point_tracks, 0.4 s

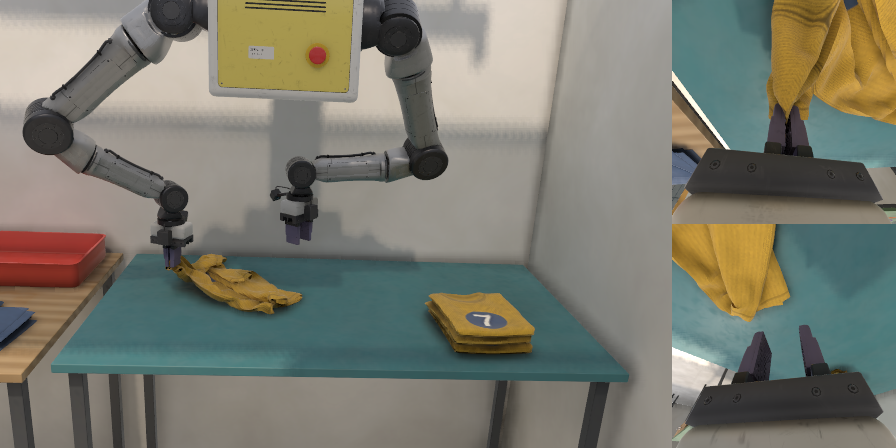R -97 34 1592, -4 96 28, 58 -21 79, 37. L -426 96 1586, -4 96 29, 97 11 -22, 4. Base. Camera 668, 5 -96 -29
0: (298.9, 191.5, 1.558)
1: (290.9, 238.5, 1.570)
2: (304.7, 233.6, 1.614)
10: (170.3, 215.5, 1.552)
11: (176.0, 260.1, 1.584)
12: (167.8, 259.0, 1.589)
base: (0.000, 0.000, 0.000)

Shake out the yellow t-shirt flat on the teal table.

0: (271.7, 196.5, 1.567)
1: (262.5, 242.7, 1.582)
2: (279.4, 238.6, 1.621)
10: (156.1, 215.9, 1.569)
11: (160.8, 260.3, 1.599)
12: (154.9, 258.8, 1.607)
